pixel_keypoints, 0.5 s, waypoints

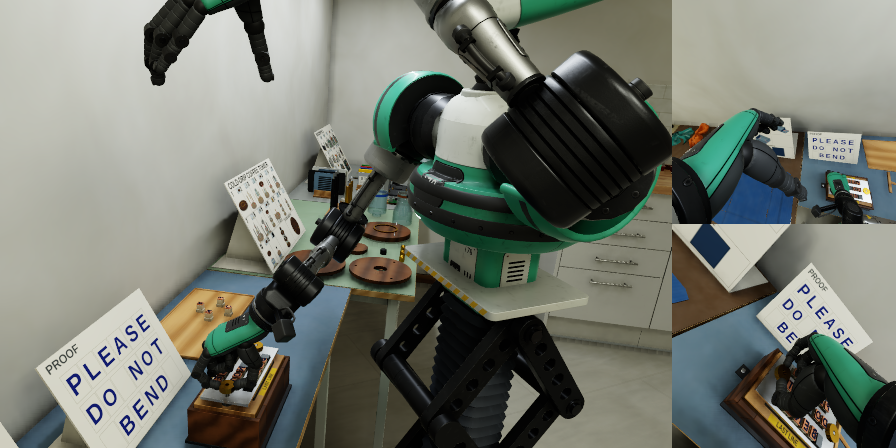R -178 269 814, -9 93 35, -99 -6 -10, 10, tips 18 29 107, 18 63 108, 6 45 63, -10 43 56, -22 42 51. L -135 -172 556, -17 78 60, 94 -5 34, 96, tips 15 12 123, 21 -106 124, 4 -106 125, -13 -107 122, -28 -104 102. Base. Camera 611, 6 -95 -31

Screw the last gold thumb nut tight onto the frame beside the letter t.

R392656503397751502384750503t500504498i501491496m500500500r500500499l501499500 L382114500 B500500500
